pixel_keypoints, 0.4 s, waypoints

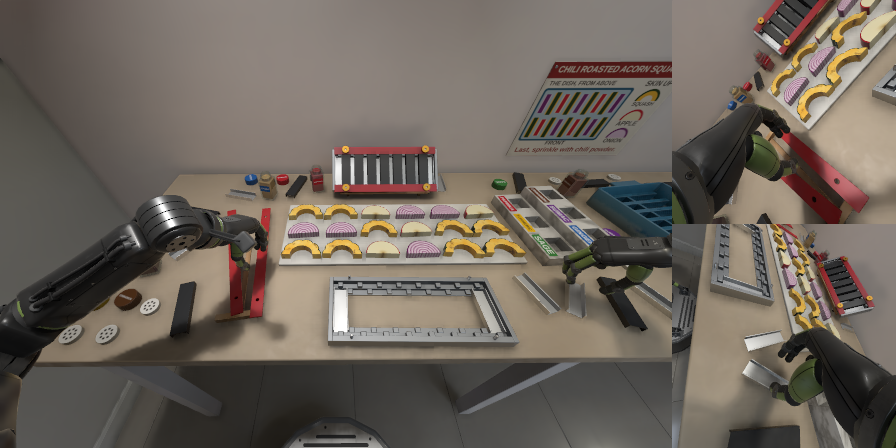R 539 126 518, 0 73 68, -83 -38 41, 41, tips 15 18 124, 23 75 125, 6 75 125, -10 40 66, -22 39 60. L -187 71 548, 1 71 70, -29 67 -68, 42, tips 15 -18 124, 24 -75 125, 7 -76 125, -10 -40 66, -21 -39 59. Base. Head 0 44. Camera 514, 0 -72 -70

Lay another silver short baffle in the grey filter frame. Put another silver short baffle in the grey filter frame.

R793534514764598515732579510t500500500i500499500m500499500r500500500l501500500 L366469558384541552387516543t499500500i500500500m500500500r500500500l500500500 B500500500 E503500
